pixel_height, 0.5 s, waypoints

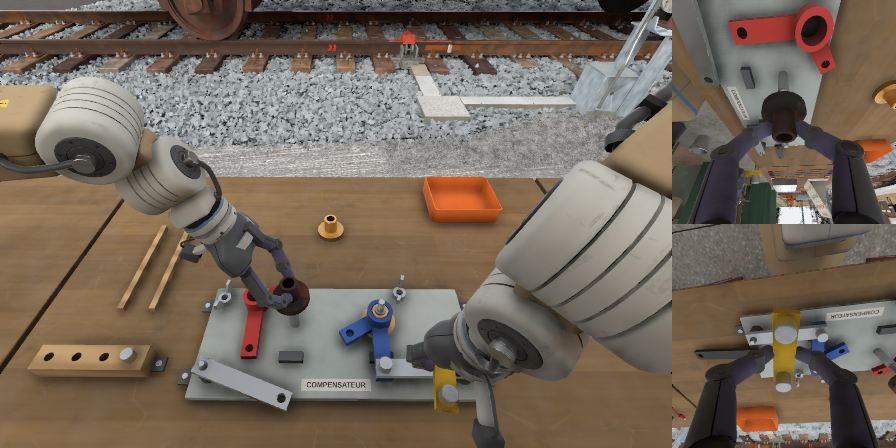R 140 418 158, 4 98 21, -99 0 17, 20, tips 0 -18 145, 0 18 146. L -77 416 280, 47 88 0, 0 -1 100, 22, tips 0 20 145, 0 -19 146. Base. Head 0 45. Camera 539, 0 71 71, 100 0 0

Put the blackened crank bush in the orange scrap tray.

R444365121500500500485t500521490i500468484 L285283126500499500485t500477490i500533484 B500500500
